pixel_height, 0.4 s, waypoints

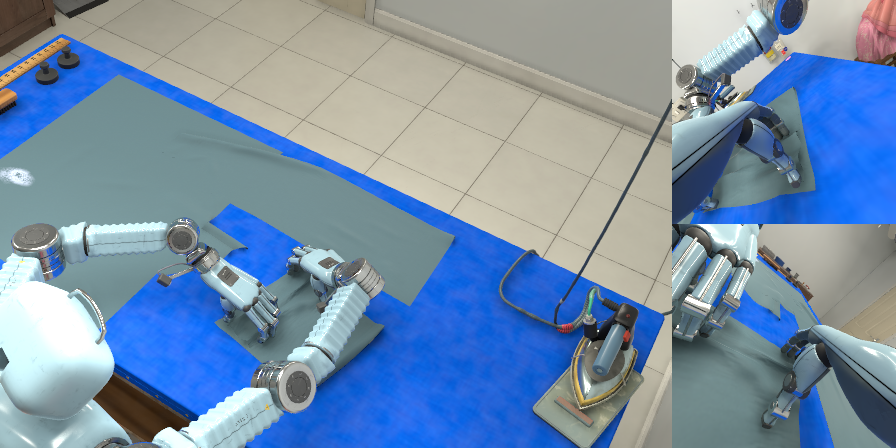R 18 1462 1168, 0 100 1, -58 0 81, 108, tips 17 22 126, 25 155 127, 6 157 127, -12 156 122, -28 156 103. L -119 1461 1053, 0 100 -1, -87 0 49, 76, tips 16 -42 128, 24 -134 128, 7 -135 128, -11 -131 123, -27 -134 106. Camera 1478, 4 73 68, 100 -5 0

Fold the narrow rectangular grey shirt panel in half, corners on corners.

R308286017494500496500t500502500i500500500m500498500r500496500l500498502 L244325016500500500506t500503500i500495500m500496500r500494500l500493500
